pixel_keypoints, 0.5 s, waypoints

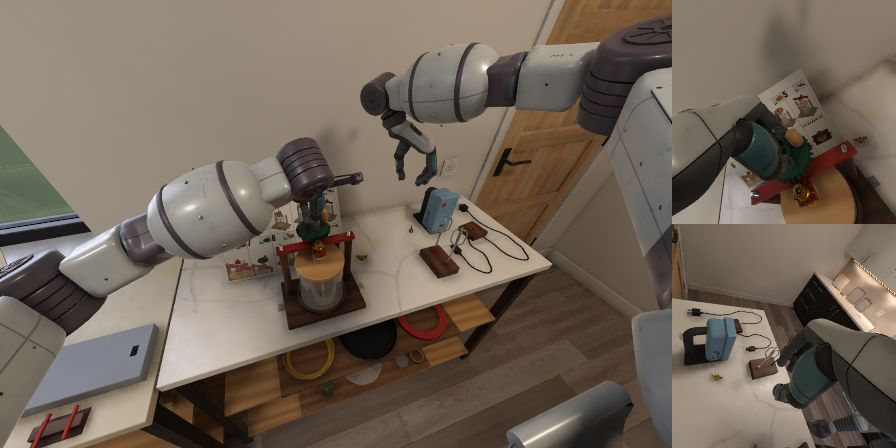R 230 -146 741, 0 77 64, 92 26 -31, 32, tips 21 32 153, 34 84 154, 9 84 154. L -63 -4 658, 2 76 66, 30 62 -72, 14, tips 21 -39 153, 34 -74 155, 8 -74 154. Base. Head -18 40. Camera 678, 0 -77 -64

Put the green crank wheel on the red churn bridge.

R582370500564425502584430498t500500500i500500500m500500500 L472446511477504517476497502t501485496i499507498m500506498 B500500500 E501500
